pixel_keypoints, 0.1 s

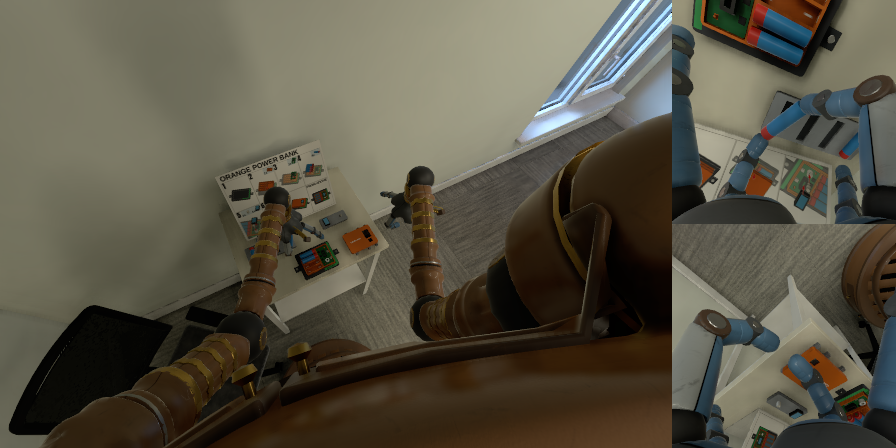R 258 -1 1118, 0 48 88, -89 39 -22, 22, tips 0 -20 162, 143 0 160, 0 21 162, -146 0 158. L -181 60 1122, 0 48 88, 9 87 -48, 61, tips 0 38 170, 123 0 174, 0 -42 176, -124 0 173. Base. Camera 1086, 0 -48 -87

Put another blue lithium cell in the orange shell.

R571474500t500500500i502500498m500499500r500500500 L457511487458542492465521484t500496499i497500501m500508498r507500504 B500500500
